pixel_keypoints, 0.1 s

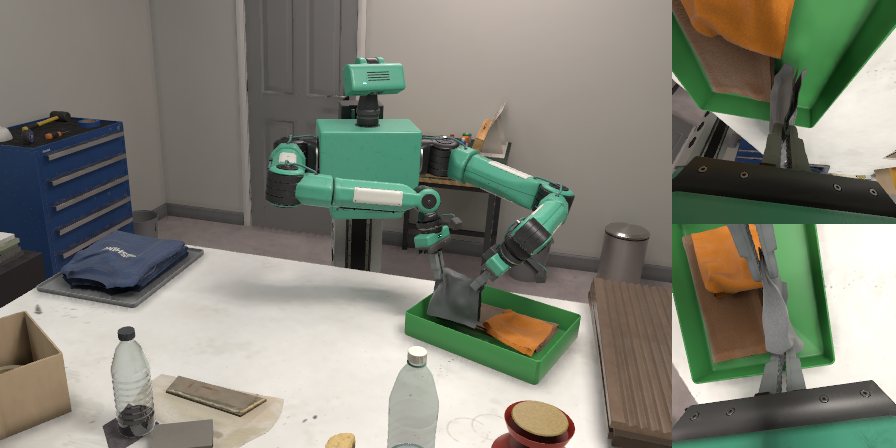R 280 135 1699, 21 96 18, -62 27 -74, 7. L 370 157 1638, -48 62 62, -61 27 -74, 7. Base. Camera 1687, 2 -94 -35

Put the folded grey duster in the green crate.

R593516504604575505598581502 L668555503636598501642591505 B500500500
